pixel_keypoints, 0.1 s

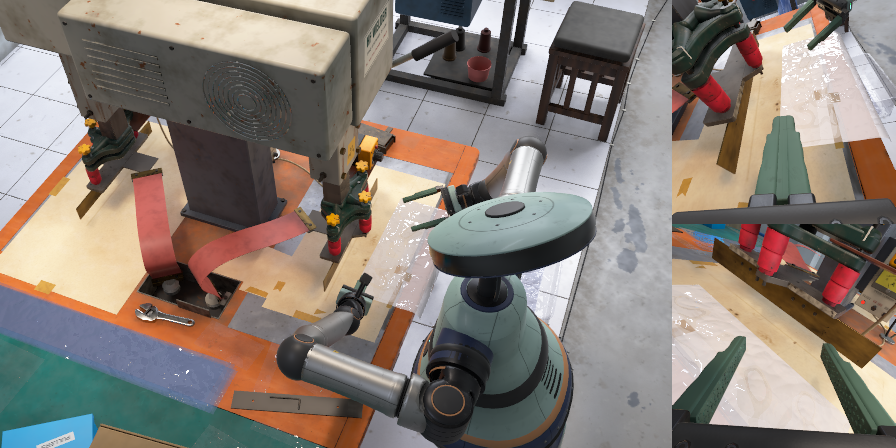R 213 -29 2248, -95 28 10, -23 -89 39, 80. L 71 143 2022, 22 -34 92, 93 37 -8, 0. Camera 2456, -4 -66 -75

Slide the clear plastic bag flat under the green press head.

R614468500577508501570461502 L519613505531584505524580504
